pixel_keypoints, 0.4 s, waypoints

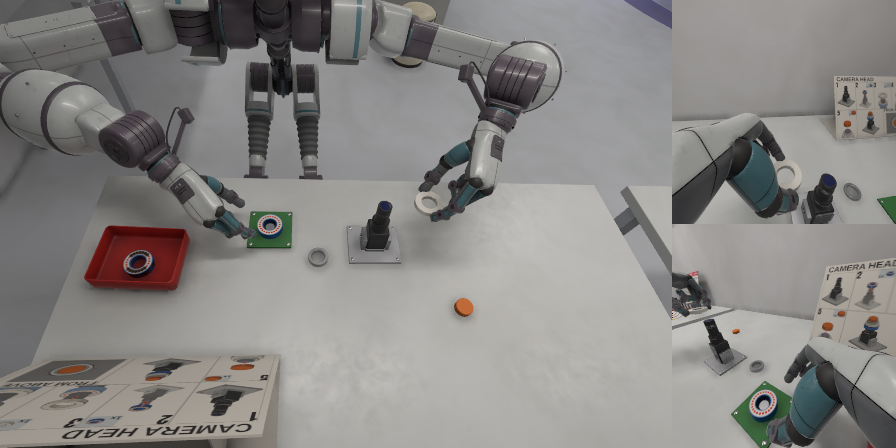R -201 -15 779, 49 30 82, 40 76 -51, 43, tips 21 14 153, 21 102 155, 9 55 92. L 188 -46 700, -60 54 59, -17 -81 57, 31, tips 21 -23 153, 22 -93 155, 9 -56 79. Camera 720, 8 -56 -83

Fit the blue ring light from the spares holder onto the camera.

R392469559425478552435513551t500498500i500502500 L647404500592452494599474506t502483497i502518497m500501501
